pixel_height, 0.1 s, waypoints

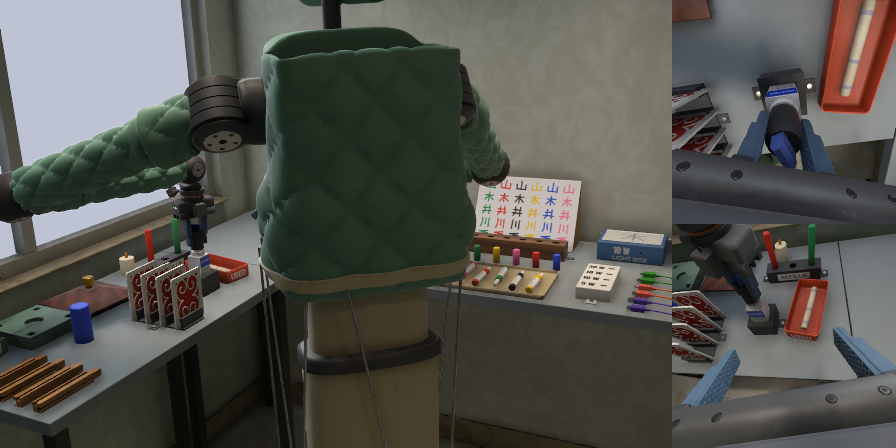R -229 539 2036, -73 65 20, 26 0 96, 110. L -422 618 2017, 0 100 0, 76 0 65, 34. Base. Camera 771, -1 28 96, 100 5 0

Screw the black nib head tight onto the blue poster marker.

R262208231 L196239153500601499490 B500500500
